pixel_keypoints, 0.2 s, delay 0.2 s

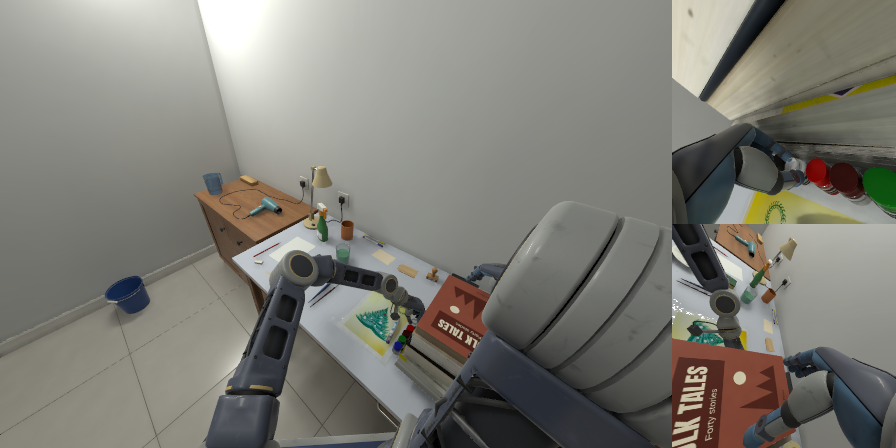R 360 171 551, 0 83 55, -5 -55 83, 81, tips 13 -10 103, 18 89 104, 3 90 105, -11 90 102. L 286 351 817, 13 88 45, -99 16 -2, 7, tips 12 -25 105, 12 -54 106, 6 -37 56, -8 -34 50. Camera 795, 0 -83 -56

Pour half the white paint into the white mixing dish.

R664547500 L571590497568627498573626497t502491497i501509498m500500500r500499499
